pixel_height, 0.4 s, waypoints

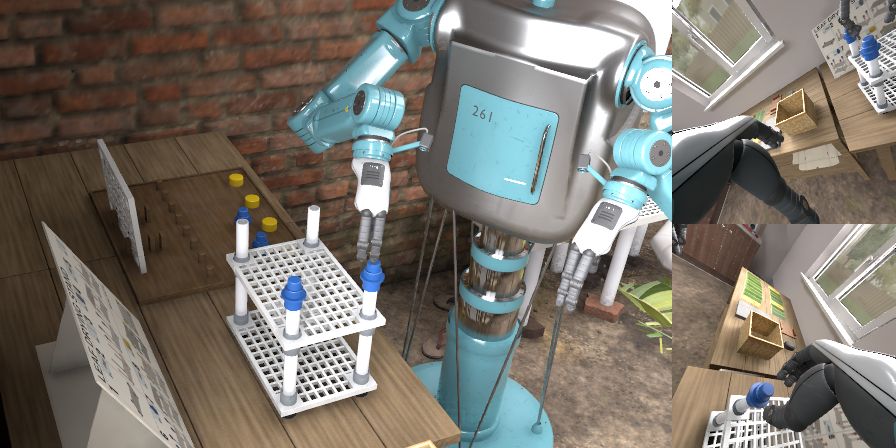R 109 729 1109, 1 100 -3, -12 -3 -99, 40, tips 15 19 124, 22 74 125, 4 74 125. L 430 728 1037, 0 100 0, 58 0 81, 96, tips 15 12 123, 21 -106 124, 4 -106 125. Base. Camera 1037, 4 53 85, 100 -7 0

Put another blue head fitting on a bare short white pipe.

R331214311500524496499t500501500i500501500m500501500 L578282310 B500500500
